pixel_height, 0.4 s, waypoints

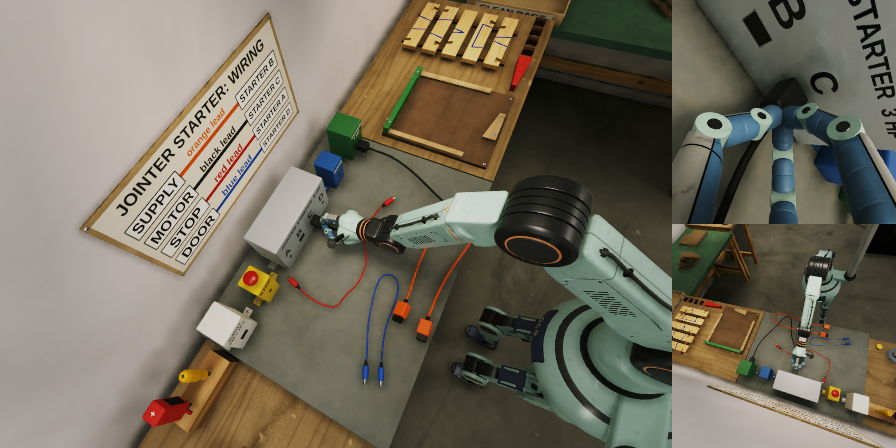R -126 841 386, -75 53 40, 17 -42 89, 0, tips 0 -9 145, 5 2 144, -6 2 143. Base. Camera 908, -10 91 41, 99 11 0

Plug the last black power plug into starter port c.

R324222067501501502500t500511495i488494492m511495494 B501500500
